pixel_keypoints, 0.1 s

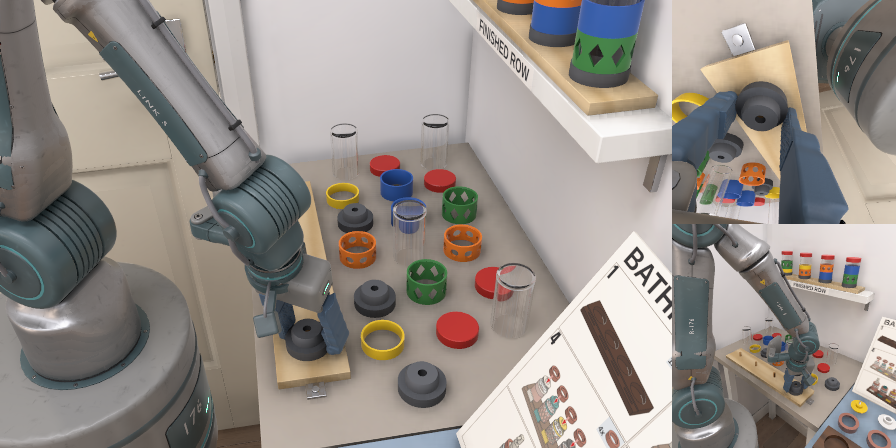R -58 131 852, 6 61 79, -92 -27 28, 56. Camera 639, -5 -80 -59

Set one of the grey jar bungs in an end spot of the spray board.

R442575501486667498423635503
